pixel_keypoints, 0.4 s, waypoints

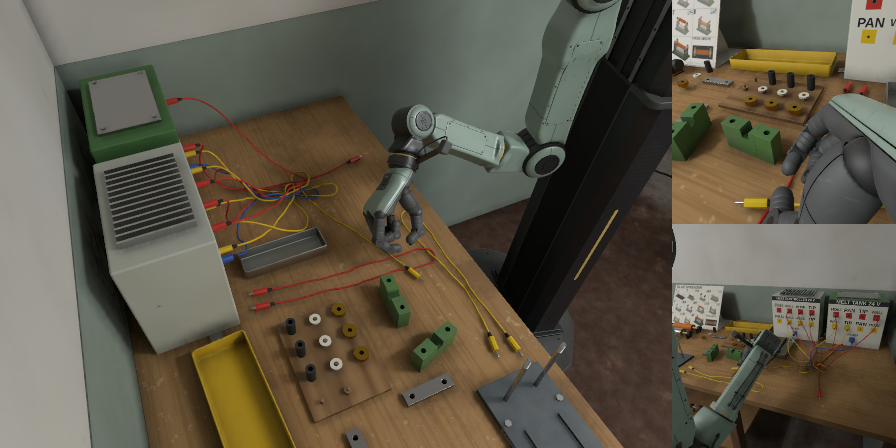R 141 51 1000, 34 92 21, -85 39 -35, 6, tips 22 39 129, 24 74 131, 8 53 90, -14 48 80. Base. Camera 827, -1 -67 -74

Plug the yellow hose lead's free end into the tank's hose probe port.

R548454499573530500560540498t500500500i500500500m500500500r500500499 B500500500
